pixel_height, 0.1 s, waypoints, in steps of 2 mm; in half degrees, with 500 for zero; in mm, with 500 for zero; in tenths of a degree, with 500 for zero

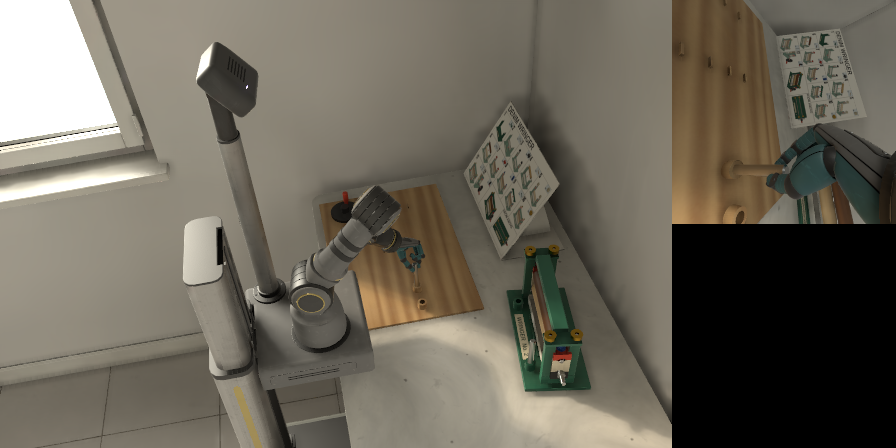R 57 1437 1365, 24 93 -29, 79 -1 61, 3, tips 13 27 105, 14 48 105, 6 37 59. Base. Camera 2283, -8 67 73, 99 12 0

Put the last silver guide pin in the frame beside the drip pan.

R415265423500500501497t501507498i501493498m500500498 B500500500
